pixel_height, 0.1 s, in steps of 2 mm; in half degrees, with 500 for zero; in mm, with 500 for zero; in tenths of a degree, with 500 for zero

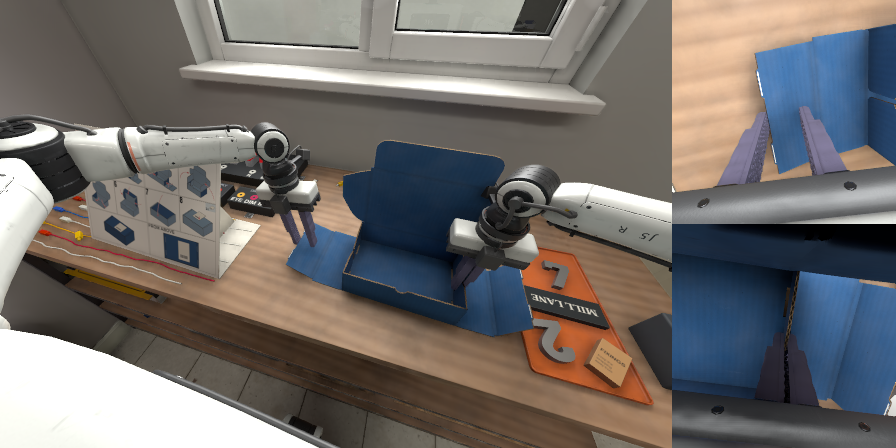R 274 462 270, 0 100 1, 94 0 -33, 2. L -81 454 392, 16 98 -6, 93 -17 -33, 37. Base. Camera 1276, 0 71 70, 100 0 0

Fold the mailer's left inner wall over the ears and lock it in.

R456284403499500501498 L310235422497500490499 B500500500
